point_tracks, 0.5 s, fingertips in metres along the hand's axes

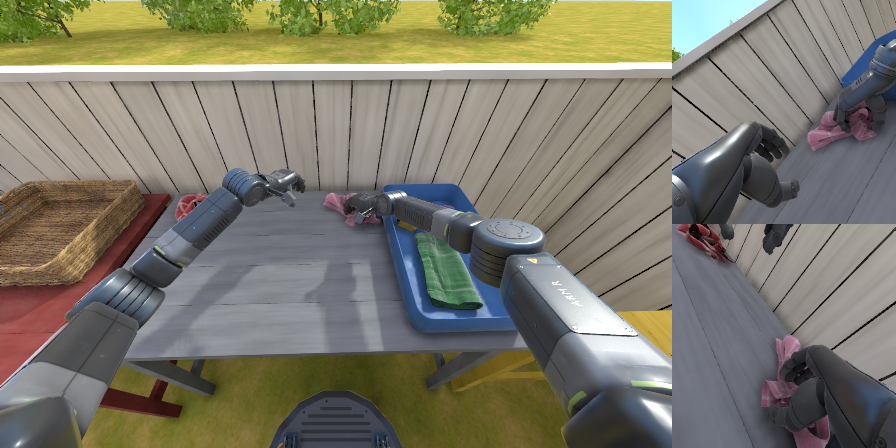R 62 -24 834, -14 54 83, -56 -73 38, 44, tips 15 17 124, 21 76 125, 4 76 125, -13 76 122, -28 79 109. L -127 -89 720, 15 41 90, -39 86 -33, 40, tips 15 -19 124, 21 -74 126, 4 -74 126, -12 -75 122, -27 -77 109. Base. Head 0 43. Camera 1383, 0 -70 -71
0: (359.1, 195.9, 0.734)
1: (356.8, 222.8, 0.822)
2: (346.7, 210.4, 0.846)
3 thumb: (0.015, 0.017, 0.124)
4 index: (0.021, 0.076, 0.125)
5 middle: (0.004, 0.076, 0.125)
6 ring: (-0.013, 0.076, 0.122)
7 little: (-0.028, 0.079, 0.109)
10: (281.9, 172.3, 0.612)
11: (291.4, 203.0, 0.710)
12: (299.7, 187.6, 0.730)
13 thumb: (0.015, -0.019, 0.124)
14 index: (0.021, -0.074, 0.126)
15 middle: (0.004, -0.074, 0.126)
16 ring: (-0.012, -0.075, 0.122)
17 little: (-0.027, -0.077, 0.109)
base: (0.000, 0.000, 0.000)
head: (0.000, 0.750)

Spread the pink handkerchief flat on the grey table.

0: (359.0, 197.3, 0.738)
1: (355.2, 222.0, 0.829)
2: (348.1, 213.3, 0.846)
3 thumb: (0.015, 0.026, 0.124)
4 index: (0.021, 0.066, 0.125)
5 middle: (0.004, 0.066, 0.125)
6 ring: (-0.013, 0.066, 0.122)
7 little: (-0.027, 0.070, 0.109)
10: (282.0, 172.2, 0.612)
11: (291.4, 203.0, 0.710)
12: (299.8, 187.6, 0.730)
13 thumb: (0.015, -0.018, 0.124)
14 index: (0.021, -0.074, 0.125)
15 middle: (0.004, -0.075, 0.125)
16 ring: (-0.012, -0.075, 0.121)
